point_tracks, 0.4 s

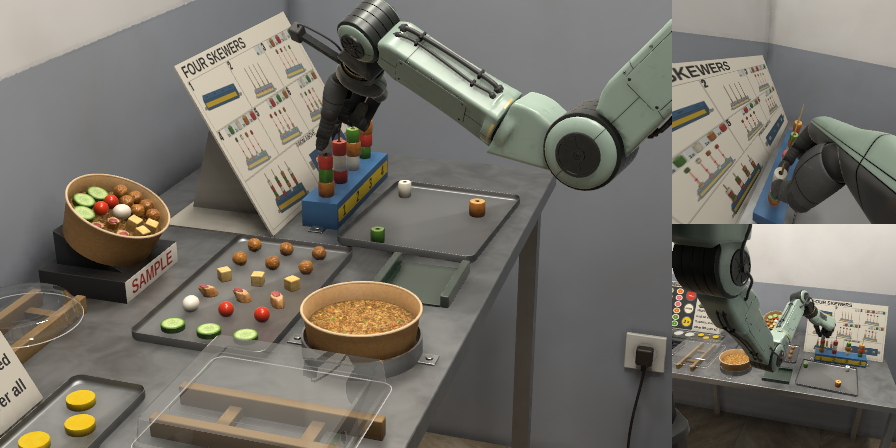R -14 -136 1737, -37 80 48, 34 -36 87, 4, tips 20 41 148, 21 74 149, 8 54 75, -13 51 67. Base. Camera 672, -2 -93 -38
0: (355.4, 69.7, 1.679)
1: (323.4, 138.2, 1.726)
2: (328.9, 133.6, 1.747)
3: (0.020, 0.041, 0.148)
4: (0.021, 0.074, 0.149)
5: (0.008, 0.054, 0.075)
6: (-0.013, 0.051, 0.067)
base: (0.000, 0.000, 0.000)

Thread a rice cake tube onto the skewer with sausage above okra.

0: (356.0, 73.4, 1.681)
1: (324.5, 141.3, 1.729)
2: (329.0, 137.5, 1.747)
3: (0.021, 0.050, 0.145)
4: (0.023, 0.064, 0.146)
5: (0.008, 0.053, 0.076)
6: (-0.013, 0.051, 0.068)
